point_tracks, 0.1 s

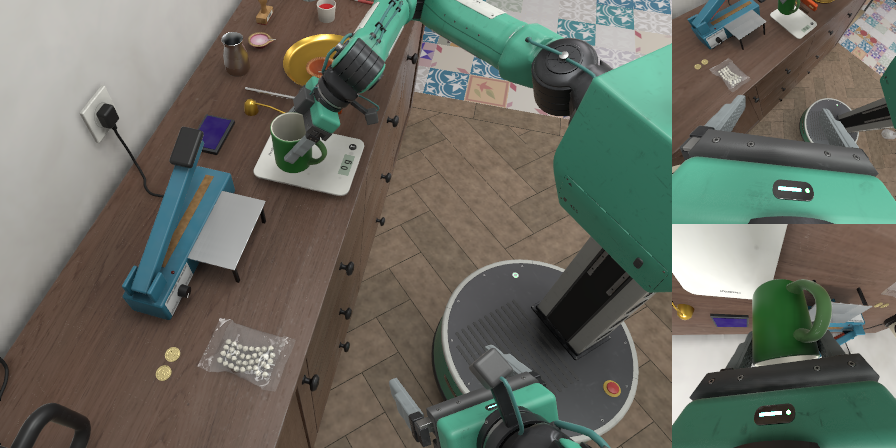R -92 -165 1002, -63 52 58, 16 81 -56, 79. L 126 170 576, -24 -19 95, 95 -27 19, 110. Camera 890, 0 -56 -83
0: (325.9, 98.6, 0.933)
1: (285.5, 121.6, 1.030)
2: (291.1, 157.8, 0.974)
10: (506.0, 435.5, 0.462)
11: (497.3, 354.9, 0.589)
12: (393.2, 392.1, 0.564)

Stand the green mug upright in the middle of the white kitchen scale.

0: (329.4, 85.1, 0.970)
1: (290.6, 109.8, 1.065)
2: (295.0, 140.5, 1.015)
10: (506.6, 435.5, 0.462)
11: (497.6, 354.9, 0.589)
12: (393.6, 392.1, 0.564)
